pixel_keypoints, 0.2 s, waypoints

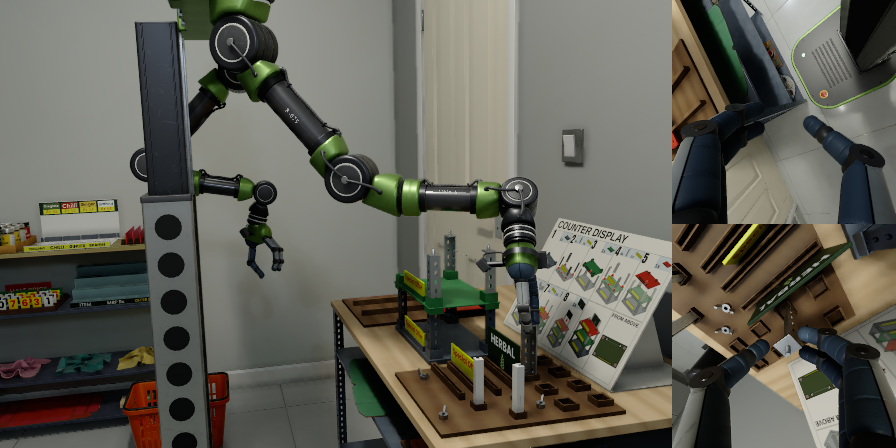R 366 185 1102, 14 99 9, 37 -14 92, 30, tips 0 -24 146, 12 23 146, -12 23 147. L -203 137 1736, 32 91 -25, -81 40 43, 40, tips 0 29 146, 12 -28 146, -12 -28 147. Base. Camera 474, -3 -99 -14

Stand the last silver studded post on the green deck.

R683571503689668506690659499t500505500i500496500m500495500 L421512500424572500440561500t500501500i500500500m500500500 B500500500
